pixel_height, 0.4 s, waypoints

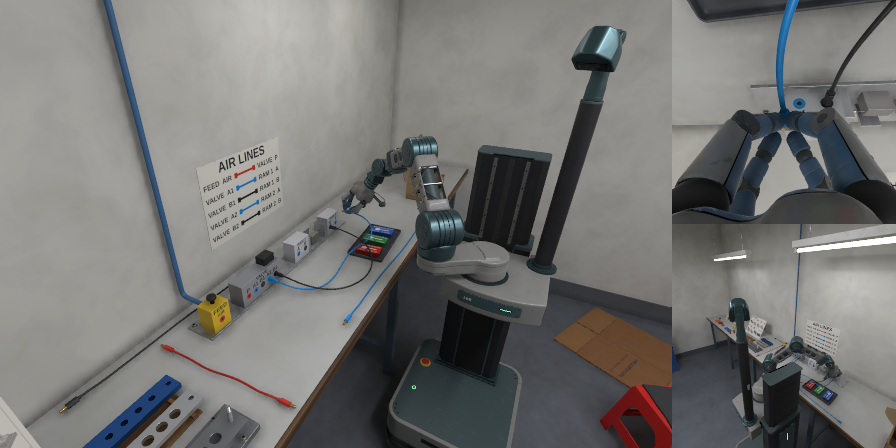R 55 704 1475, -49 82 30, -86 -41 -30, 11, tips 0 -12 160, 14 0 160, 0 18 158, -18 0 157. Base. Camera 822, 0 47 88, 100 1 0

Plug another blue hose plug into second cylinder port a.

R347215084501502502489t500539471i447500450m500500500r500500501 B500500500
